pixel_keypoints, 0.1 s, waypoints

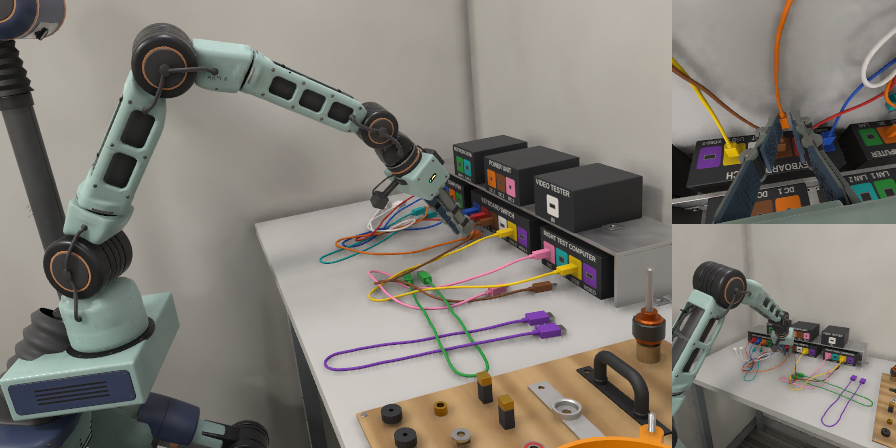R 237 2 1188, 62 60 51, -49 -21 85, 21. Base. Camera 444, -14 -94 -32

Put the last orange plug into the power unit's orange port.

R588441500630505497614496501 B500499500
